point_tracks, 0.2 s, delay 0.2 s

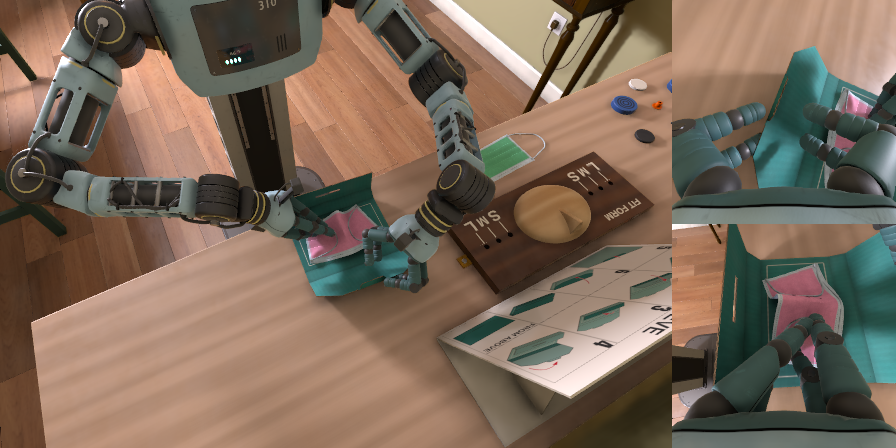R -44 -3 802, 67 17 72, 32 81 -49, 0, tips 19 23 127, 19 34 141, -19 10 139, -19 -10 140. L 75 93 718, -58 68 44, -65 -72 26, 32, tips 18 24 109, 19 -24 109, -19 -25 110, -19 24 109. Base. Camera 716, 0 -52 -85
0: (265.9, 209.8, 0.716)
1: (311.8, 217.5, 0.807)
2: (314.6, 225.5, 0.797)
3: (0.019, 0.023, 0.127)
4: (0.019, 0.034, 0.141)
5: (-0.019, 0.010, 0.139)
6: (-0.019, -0.010, 0.140)
10: (421.1, 229.4, 0.665)
11: (366.8, 263.6, 0.725)
12: (386.1, 285.0, 0.711)
13: (0.018, 0.024, 0.109)
14: (0.019, -0.024, 0.109)
15: (-0.019, -0.025, 0.110)
16: (-0.019, 0.024, 0.109)
base: (0.000, 0.000, 0.000)

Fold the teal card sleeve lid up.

0: (267.2, 213.0, 0.723)
1: (312.3, 220.5, 0.815)
2: (315.1, 228.4, 0.805)
3: (0.019, 0.035, 0.117)
4: (0.019, 0.013, 0.140)
5: (-0.019, 0.016, 0.140)
10: (426.6, 208.1, 0.664)
11: (368.1, 233.8, 0.731)
12: (381.8, 257.2, 0.716)
13: (0.018, 0.022, 0.108)
14: (0.019, -0.022, 0.108)
15: (-0.019, -0.022, 0.109)
16: (-0.019, 0.021, 0.108)
